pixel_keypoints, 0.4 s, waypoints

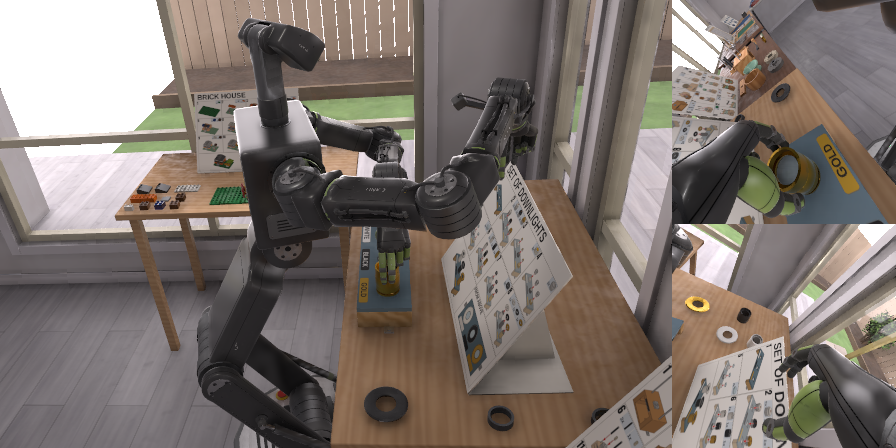R 376 -128 1249, 7 85 52, 47 -49 74, 65, tips 15 7 124, 24 87 125, 6 87 126, -10 40 66, -22 39 59. L 122 108 1357, 8 84 54, 2 -54 84, 62, tips 15 -8 125, 24 -85 126, 6 -85 126, -10 -40 64, -21 -38 59. Base. Camera 1752, -8 -85 -52

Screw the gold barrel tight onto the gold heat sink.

R672335500662425498672400502t500500500i500500500m500500500l500500500 L548502501538556493562573509t500496500i500503500m500505500r500500501l500499501 B500500500
